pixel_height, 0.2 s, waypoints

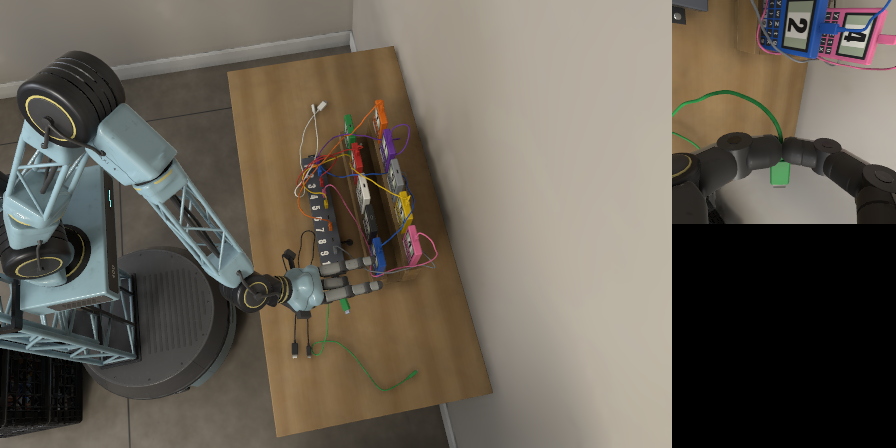R 12 1177 264, 72 68 12, 65 -73 21, 0, tips 0 -14 157, 30 121 161, 0 7 160, -30 120 161. Base. Camera 1420, 0 94 35, 100 0 0

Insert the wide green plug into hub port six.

R334276247528523492501t500502499i500500500m500495497r500500500 B500500500
